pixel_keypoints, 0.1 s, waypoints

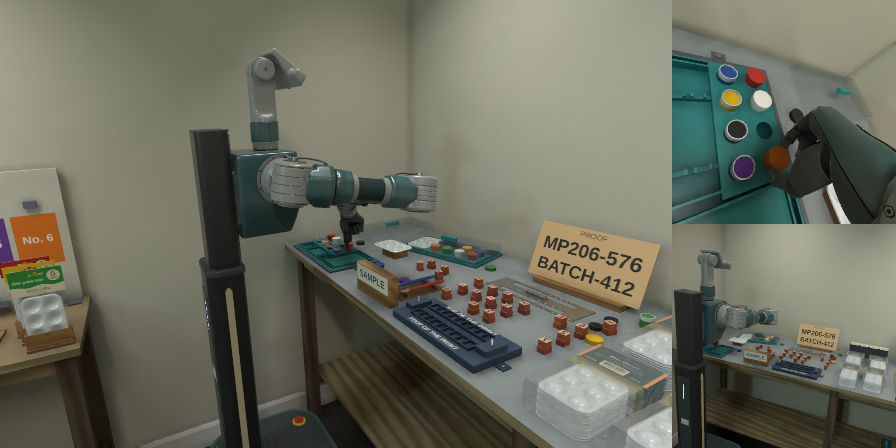R 46 66 1505, 4 97 25, 24 -26 94, 17, tips 15 24 124, 15 68 126, 7 44 67, -10 41 59, -22 40 54. Base. Camera 488, -4 -97 -25

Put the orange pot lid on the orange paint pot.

R510479501510529497513523504t500498500i500502500m500500500r500500500l501500500 B500500500
